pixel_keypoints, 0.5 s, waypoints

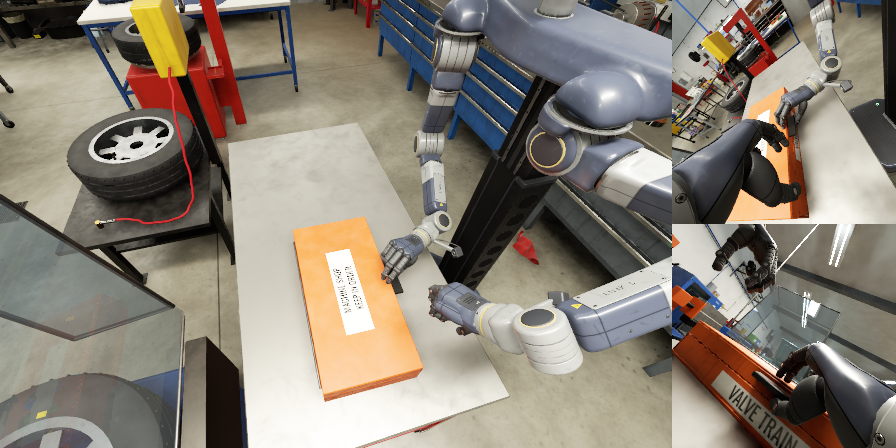R 146 147 830, -60 80 7, -41 -23 -88, 29, tips 15 23 125, 24 67 125, 7 68 125, -10 40 66, -22 39 60. L 241 193 645, -2 59 81, 49 71 -51, 54, tips 14 -12 124, 24 -82 125, 7 -81 125, -10 -40 66, -21 -39 60. Base. Camera 817, -1 -63 -77

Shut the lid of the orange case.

R579526497554579494550577503t500503499i500501500m500499500r500500500l500500500 L633600500625659497599610502t500500500i500500500m500501500r500500499l500500500 B500500500
